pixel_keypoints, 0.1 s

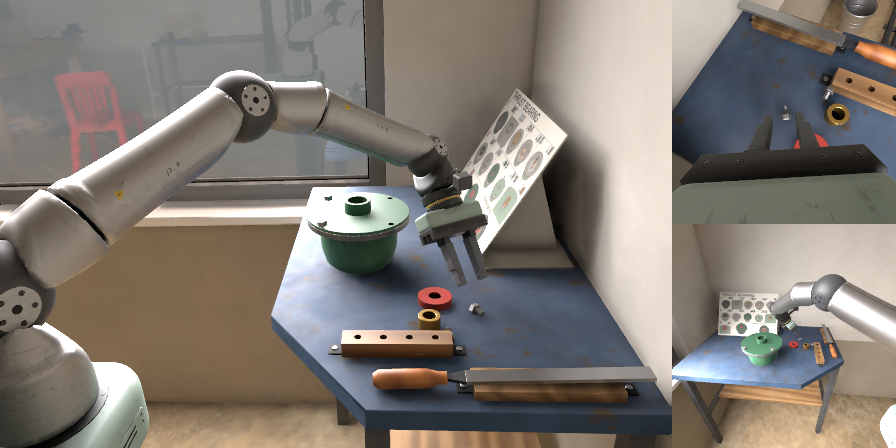R 228 88 966, 31 93 -18, -90 22 -37, 32. Camera 553, -5 -91 -41

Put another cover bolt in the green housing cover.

R603485517644571504619583504
